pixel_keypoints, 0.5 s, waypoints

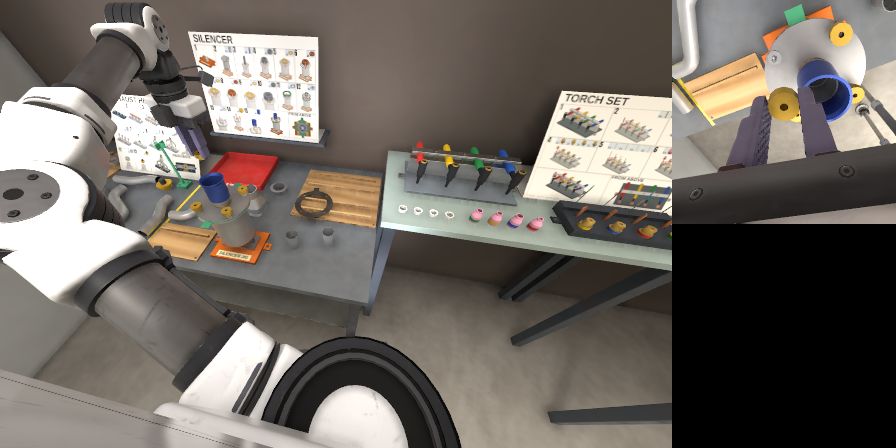R -328 -175 549, 0 67 74, 93 27 -24, 24. Base. Head 11 49. Camera 609, 0 -66 -75

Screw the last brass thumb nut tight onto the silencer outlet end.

R347351604366418581373419596 B500500500 E500500
